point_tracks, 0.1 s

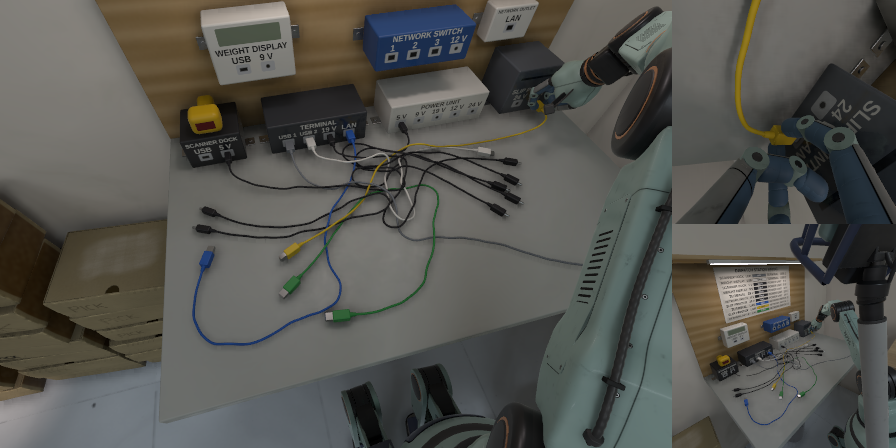R 495 -289 782, -4 3 100, -21 -98 2, 21, tips 0 28 103, 15 -3 144, -12 -2 143. Base. Head -15 56. Camera 1371, 0 -56 -83
0: (580.5, 79.0, 0.662)
1: (542.5, 111.0, 0.782)
2: (538.8, 94.6, 0.783)
3: (0.000, 0.028, 0.103)
4: (0.015, -0.003, 0.144)
5: (-0.012, -0.002, 0.143)
base: (0.000, 0.000, 0.000)
head: (-0.259, 0.976)

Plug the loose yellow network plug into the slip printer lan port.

0: (579.2, 78.3, 0.665)
1: (541.0, 107.1, 0.785)
2: (538.6, 96.8, 0.785)
3: (0.000, 0.028, 0.102)
4: (-0.005, -0.001, 0.136)
5: (0.006, -0.004, 0.134)
